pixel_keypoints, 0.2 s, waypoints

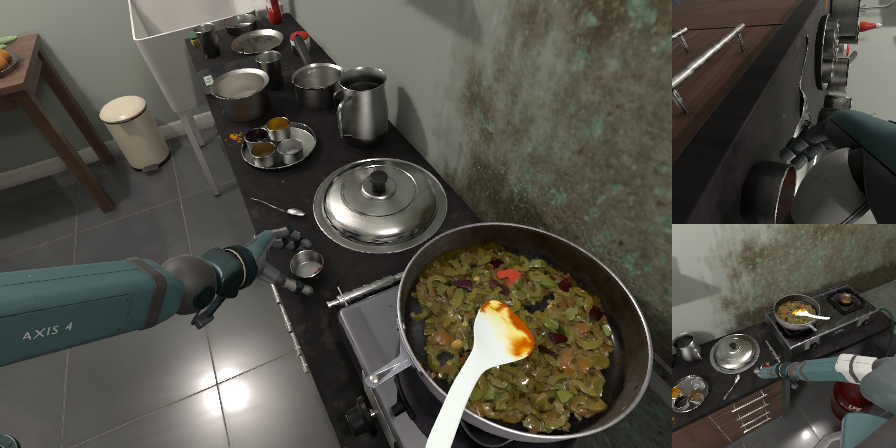R -58 76 695, 76 35 54, -13 -73 67, 80, tips 15 -1 125, 21 94 126, 4 94 125. Camera 589, -10 -66 -74

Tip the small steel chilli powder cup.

R407530500469595504465532496t500504500i500496500m500495500
